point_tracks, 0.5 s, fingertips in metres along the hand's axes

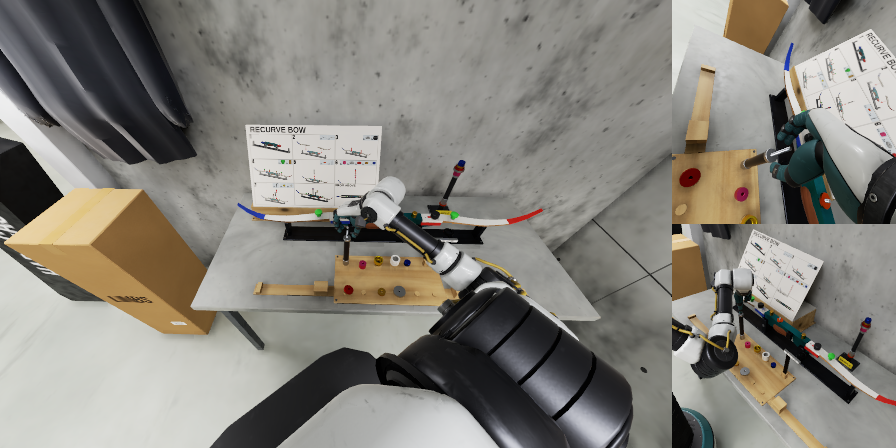R 38 23 744, 0 68 73, -83 -41 39, 36, tips 15 21 124, 24 72 125, 7 73 125, -10 40 66, -21 39 59. Base. Head -34 47. Camera 756, 0 -68 -73
0: (347.7, 202.9, 0.657)
1: (353.6, 233.5, 0.734)
2: (339.4, 226.4, 0.755)
3 thumb: (0.015, 0.021, 0.124)
4 index: (0.024, 0.072, 0.125)
5 middle: (0.007, 0.073, 0.125)
6 ring: (-0.010, 0.040, 0.066)
7 little: (-0.021, 0.039, 0.059)
base: (0.000, 0.000, 0.000)
head: (-0.601, 0.820)

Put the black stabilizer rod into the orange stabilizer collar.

0: (347.2, 211.4, 0.681)
1: (353.0, 240.0, 0.758)
2: (339.3, 233.0, 0.780)
6 ring: (-0.010, 0.040, 0.065)
